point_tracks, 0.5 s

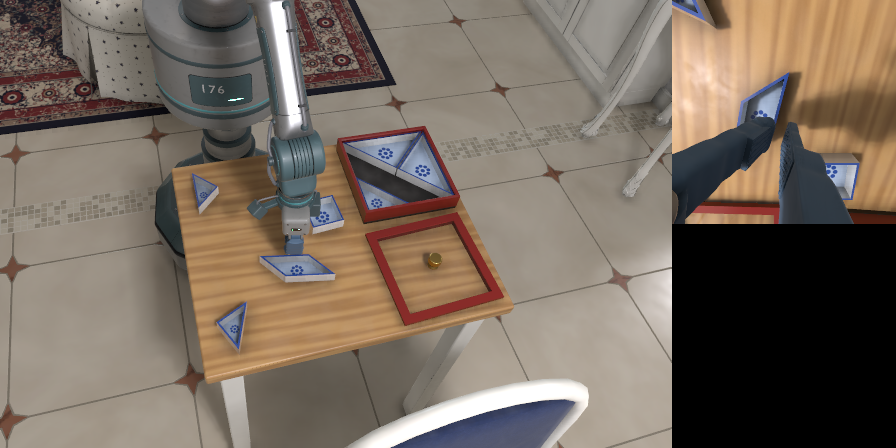R -84 32 1131, -9 58 81, -7 -82 57, 12. Base. Camera 1007, 9 -57 -81
0: (294.1, 202.5, 1.034)
1: (292.6, 246.4, 1.122)
2: (292.1, 232.8, 1.141)
base: (0.000, 0.000, 0.000)

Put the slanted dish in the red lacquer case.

0: (288.8, 210.0, 1.040)
1: (287.5, 253.3, 1.128)
2: (286.6, 239.7, 1.146)
